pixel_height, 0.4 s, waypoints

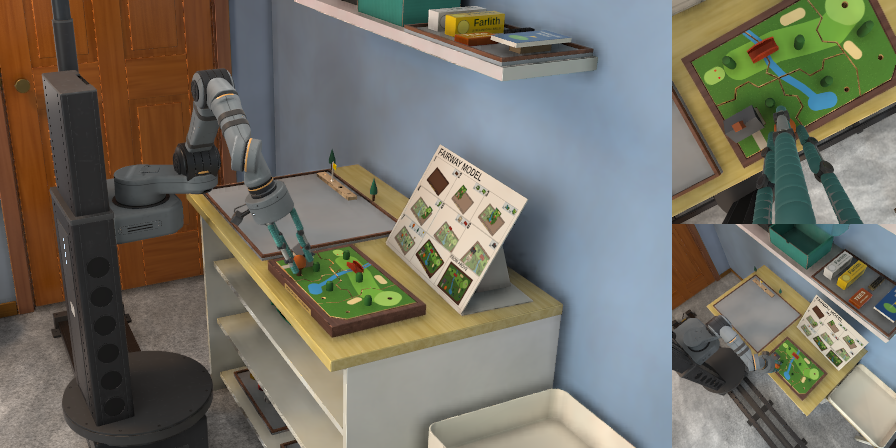R -89 908 1894, 38 92 6, 61 -20 -77, 40. Base. Camera 975, 0 39 92, 100 0 0

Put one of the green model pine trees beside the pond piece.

R297259072500500500506 B500500500
